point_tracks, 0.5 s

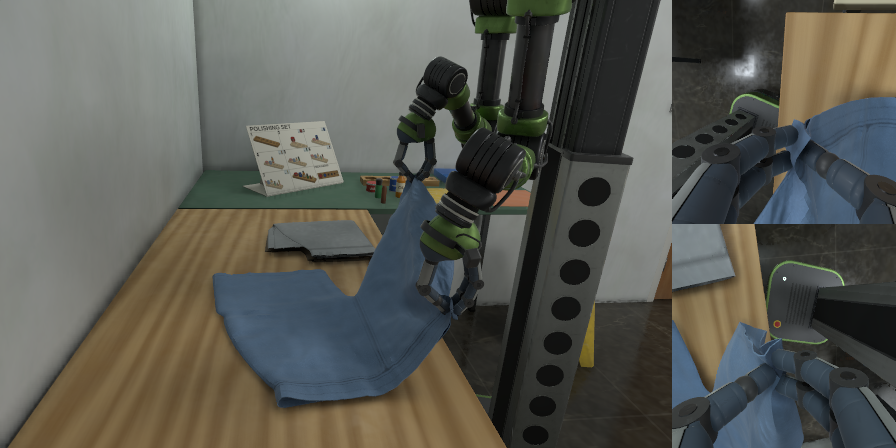R 199 -115 1087, 10 93 35, 99 -12 6, 0, tips 0 -14 143, 12 -1 145, -12 -1 145. L 194 128 723, 18 92 35, -98 21 -3, 0, tips 0 19 143, 12 2 145, -12 2 144. Base. Camera 1312, 4 -94 -33
0: (415.3, 125.9, 1.045)
1: (412.9, 176.2, 1.086)
2: (420.9, 175.2, 1.087)
3: (0.000, -0.014, 0.143)
4: (0.012, -0.001, 0.145)
5: (-0.012, -0.001, 0.145)
10: (448.2, 234.8, 0.681)
11: (449.2, 303.6, 0.723)
12: (461.2, 300.9, 0.723)
13: (0.000, 0.019, 0.143)
14: (0.012, 0.002, 0.145)
15: (-0.012, 0.002, 0.144)
base: (0.000, 0.000, 0.000)

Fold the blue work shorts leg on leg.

0: (409.8, 124.4, 1.043)
1: (408.7, 174.8, 1.084)
2: (416.7, 173.6, 1.085)
3: (0.000, 0.003, 0.134)
4: (0.012, -0.015, 0.137)
5: (-0.012, -0.015, 0.137)
10: (443.3, 233.6, 0.679)
11: (445.9, 302.5, 0.721)
12: (457.9, 299.7, 0.721)
13: (0.000, 0.001, 0.136)
14: (0.012, 0.016, 0.137)
15: (-0.012, 0.016, 0.136)
